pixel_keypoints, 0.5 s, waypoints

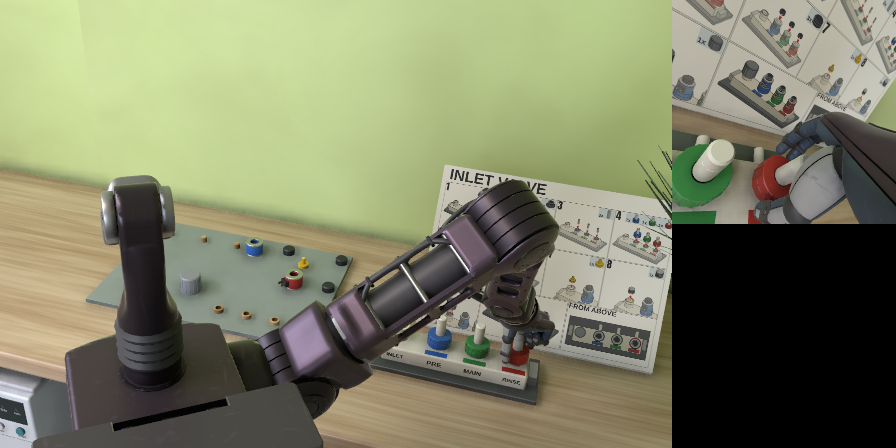R 303 209 1274, -5 85 53, 72 -33 61, 48, tips 13 9 104, 20 69 105, 5 70 105, -8 34 53, -19 33 47. Base. Camera 877, 5 -86 -51

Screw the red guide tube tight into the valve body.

R692599500688707492670664507t500500500i500501500m501501500r500500502l501500502 B500500500
